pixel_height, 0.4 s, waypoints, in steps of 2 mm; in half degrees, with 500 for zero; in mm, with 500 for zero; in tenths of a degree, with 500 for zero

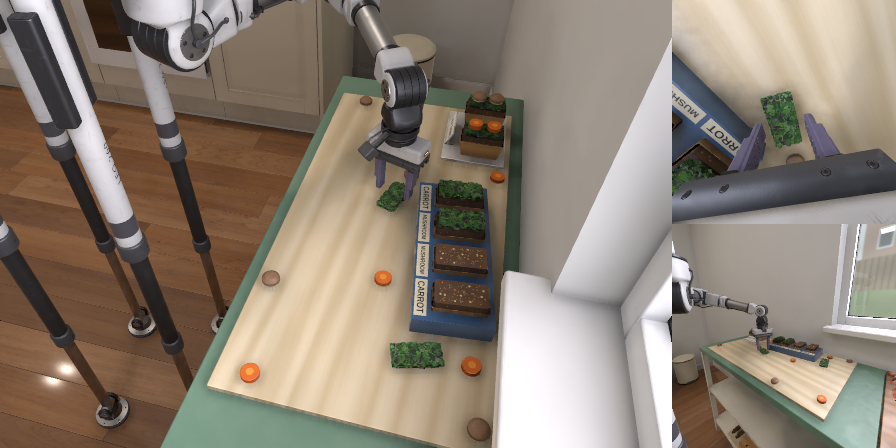R 115 700 795, 0 100 0, -83 0 55, 53. Base. Camera 1545, 0 71 70, 100 0 0

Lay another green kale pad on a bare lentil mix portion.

R394191415500498500497 B500500500
